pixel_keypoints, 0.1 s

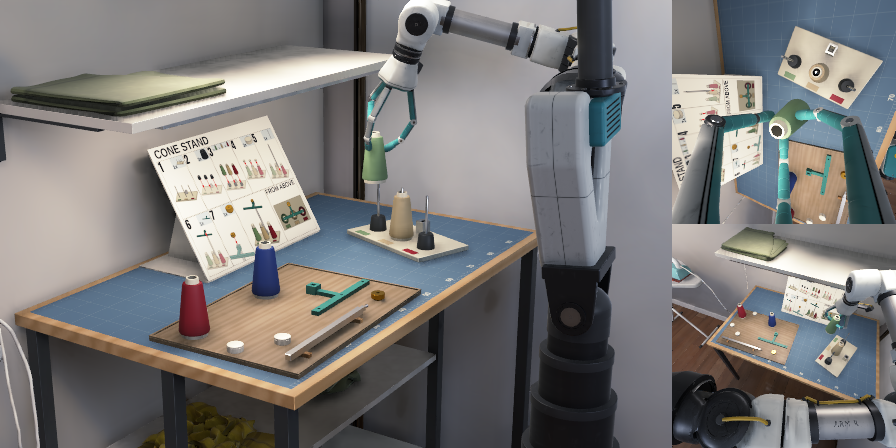R 86 -176 2333, -29 84 45, 46 54 -70, 36, tips 0 -23 199, 22 14 199, -22 13 199. Camera 772, 0 -96 -30

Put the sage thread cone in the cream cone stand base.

R556303532537369529545382533t500516495i478489493m523485491
